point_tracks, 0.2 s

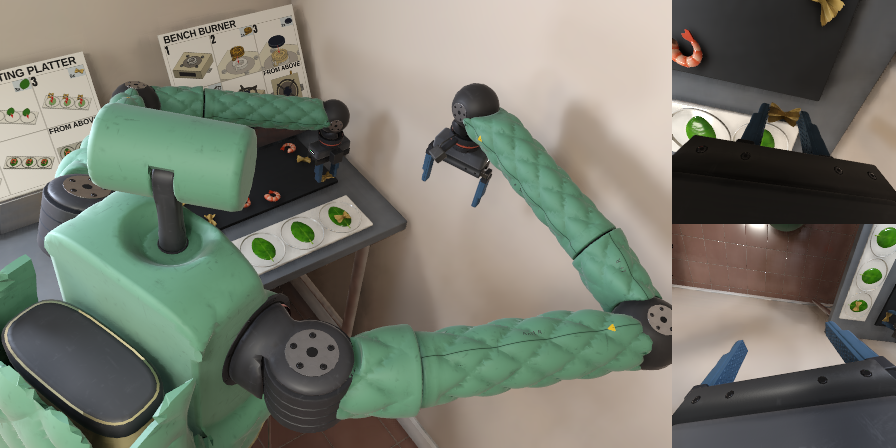R 243 -77 1440, -10 69 71, -81 -47 34, 110. L -29 -141 1947, -10 69 72, 81 -36 46, 41. Base. Camera 1365, 10 -69 -71
0: (463.5, 142.1, 1.355)
1: (477.4, 200.6, 1.418)
2: (423.7, 172.7, 1.463)
10: (329.0, 141.0, 1.861)
11: (333.6, 170.1, 1.961)
12: (316.1, 177.1, 1.933)
base: (0.000, 0.000, 0.000)

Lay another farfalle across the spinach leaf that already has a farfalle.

0: (463.8, 142.2, 1.355)
1: (477.6, 200.7, 1.418)
2: (424.0, 172.8, 1.463)
10: (335.5, 153.5, 1.833)
11: (339.2, 183.0, 1.931)
12: (322.7, 189.5, 1.905)
